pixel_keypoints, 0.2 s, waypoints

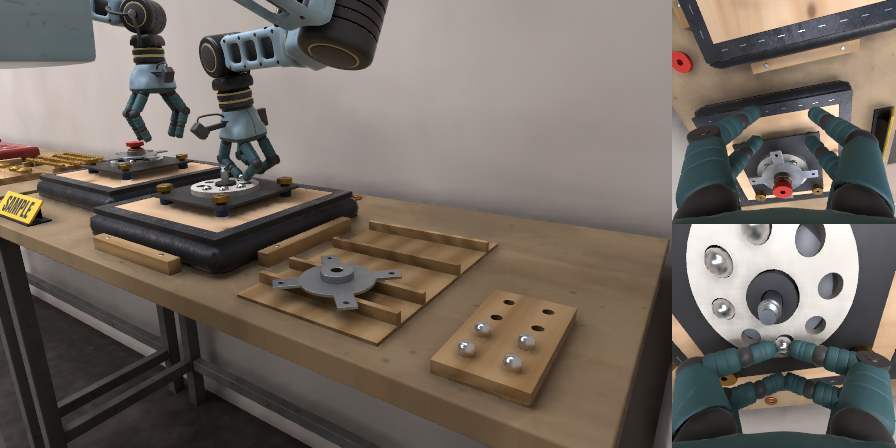R -152 -78 882, 13 91 38, -68 -20 70, 9, tips 19 -14 108, 19 12 108, -19 6 107, -19 -5 108. L -362 -188 993, 3 95 30, -75 22 -62, 49, tips 18 33 131, 19 -33 131, -19 -33 131, -19 33 131. Base. Camera 255, -3 -95 -30

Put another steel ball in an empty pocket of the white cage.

R403338502420438505413435500t500499500i500501500m500501500r500499500 L317271499306365498342360502t500500500i500500500m500500501r500500500 B500499500
